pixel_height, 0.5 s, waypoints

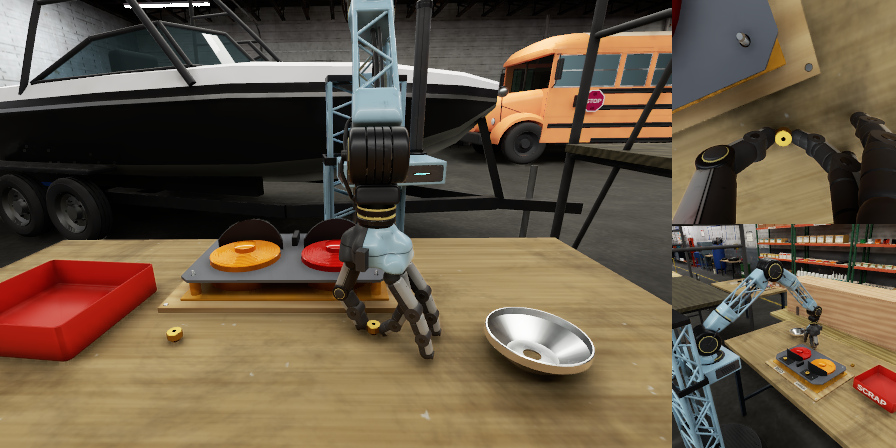R 61 334 489, 1 100 -1, 90 -1 -44, 18, tips 0 -23 176, 30 95 176, 0 18 178, -30 95 177. Base. Camera 341, 0 31 95, 100 1 0

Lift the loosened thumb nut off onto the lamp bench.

R373320007500495500502t500499500i500501500m500501500r500500500 B500500500
